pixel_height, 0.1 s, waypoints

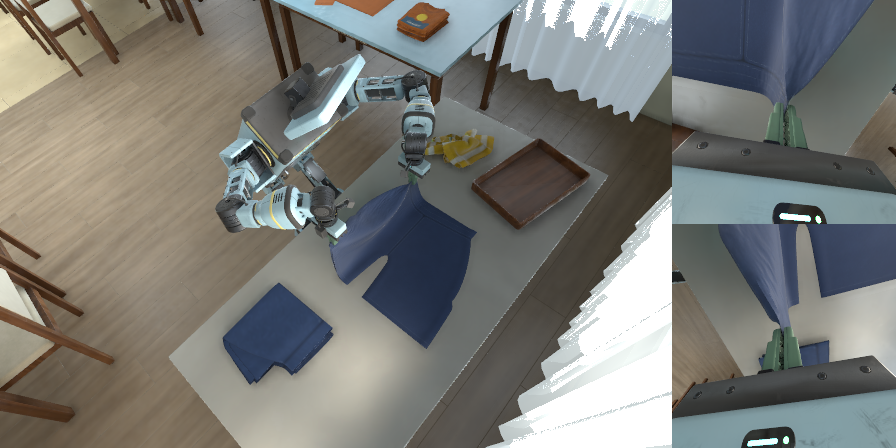R -139 1165 669, 4 100 -4, 73 -5 -68, 3. L 152 1278 977, -1 100 0, -72 0 69, 4. Base. Camera 1404, -9 84 53, 99 11 0

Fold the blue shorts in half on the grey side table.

R332239239501500500497 L412179126501500500496 B500500500
